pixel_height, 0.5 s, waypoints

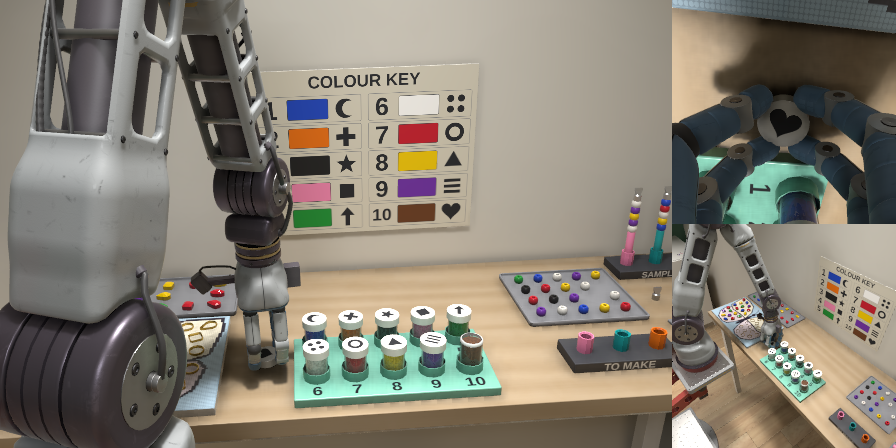R -112 515 753, 0 100 1, -19 -1 98, 13, tips 19 -14 146, 18 14 146, -18 10 145, -18 -11 145. Camera 537, -1 39 92, 100 3 0

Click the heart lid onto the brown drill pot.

R290311089500462499488t499511495i500485494m500491497r500512496
